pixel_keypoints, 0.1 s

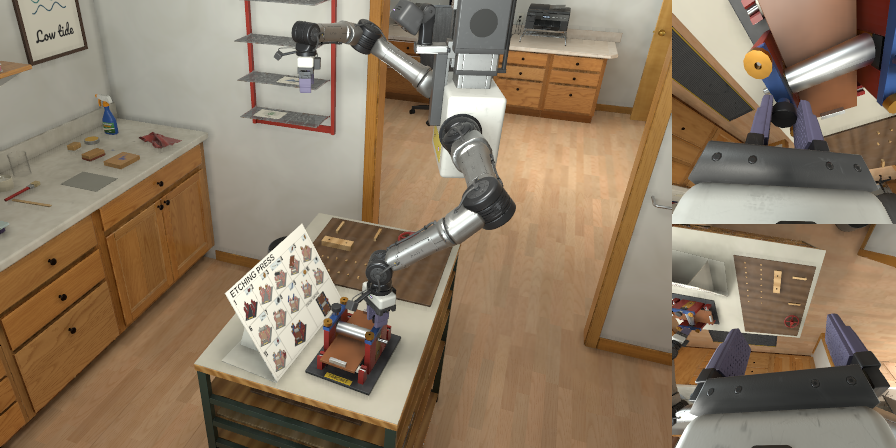R -101 -482 1959, -1 86 50, 5 -50 86, 94. L 116 264 1589, -2 86 51, -49 -45 75, 28. Base. Camera 1195, 1 -86 -50

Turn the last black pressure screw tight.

R470239500 L542587500539635495541642506 B500500500
